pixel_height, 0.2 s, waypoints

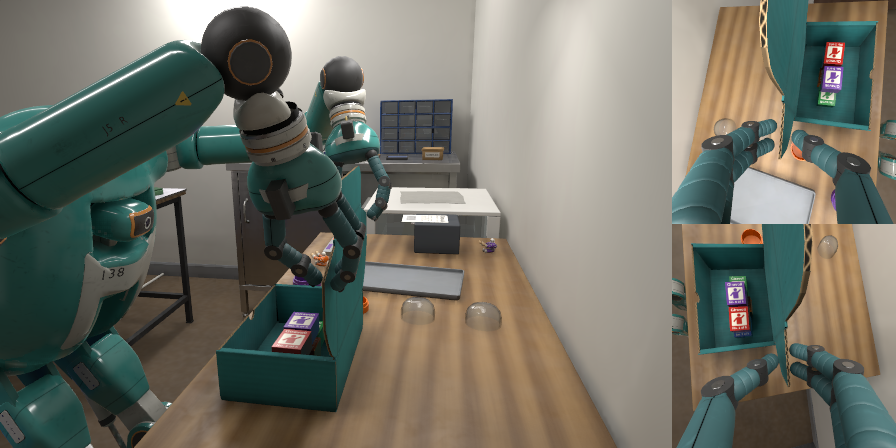R -15 174 482, 24 92 32, 95 -16 -27, 11, tips 0 -14 146, 12 14 147, -12 14 147. L 39 170 752, 12 91 -40, -98 17 10, 17, tips 0 17 145, 12 -16 147, -12 -18 146. Base. Camera 363, 0 24 97, 100 2 0

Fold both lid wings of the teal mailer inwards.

R326276182500500500490t500505500i500494500m500494500 L361215187500500500491t500495500i500506500m500505500 B500500500
